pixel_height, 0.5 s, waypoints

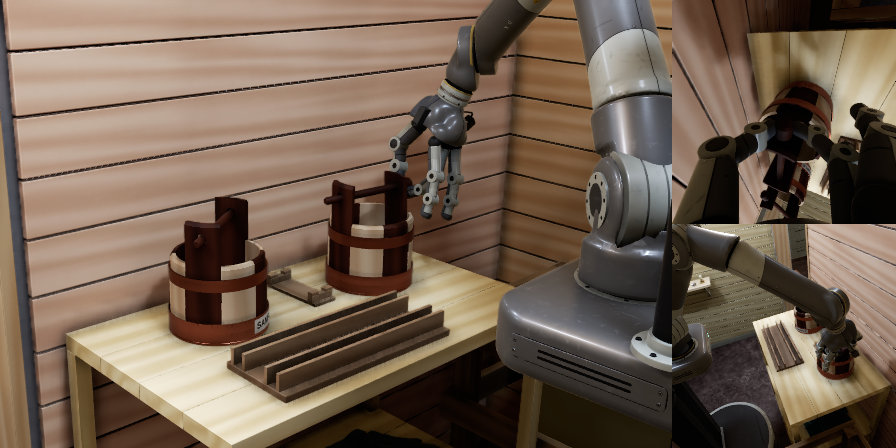R 144 448 1637, -41 91 10, 59 35 -73, 18, tips 0 -21 175, 30 95 176, 0 20 177, -30 94 176. Base. Camera 630, 1 31 95, 100 -2 0

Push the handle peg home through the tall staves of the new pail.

R410179183500500500485t500527488i500500500m500460478r500500500 B500500500
